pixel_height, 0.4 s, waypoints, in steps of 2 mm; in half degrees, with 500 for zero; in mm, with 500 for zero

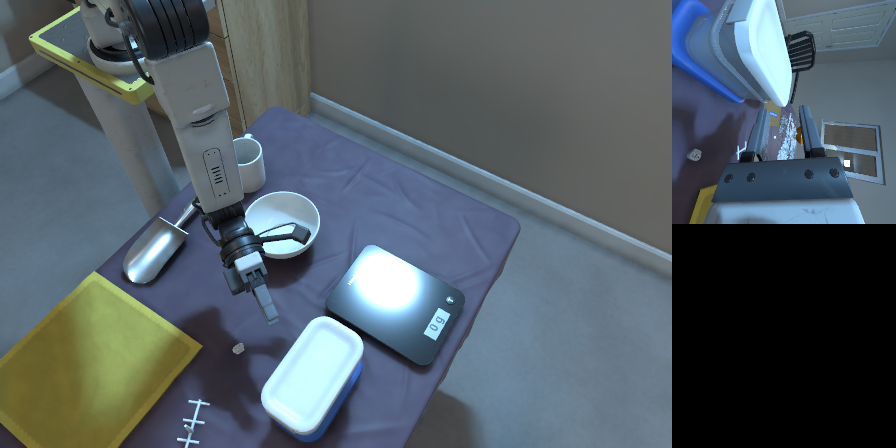R -96 704 317, 44 27 -86, 11 -96 -25, 33. Camera 1557, 1 82 57, 100 -1 0

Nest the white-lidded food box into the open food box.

R264298444515499509500
